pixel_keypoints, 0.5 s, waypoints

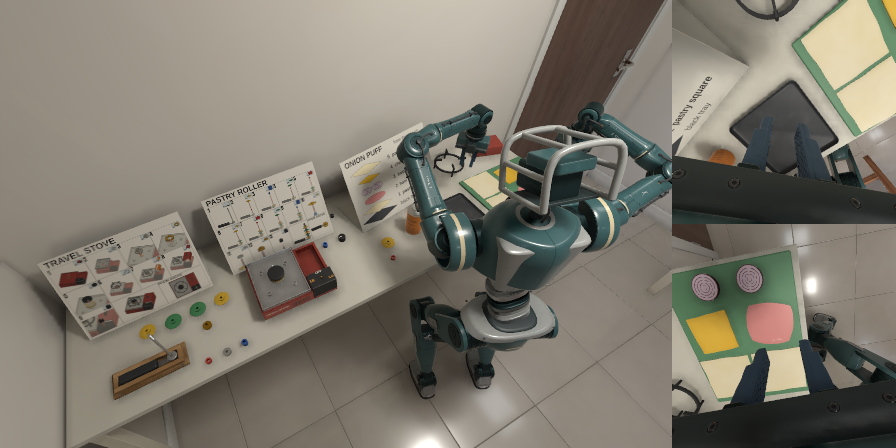R 863 -236 1327, 4 65 76, 51 64 -57, 35. L 507 -239 1355, 5 64 76, 91 28 -30, 26. Base. Camera 1101, -5 -65 -76

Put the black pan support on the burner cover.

R739367500 L636369500 B502461482
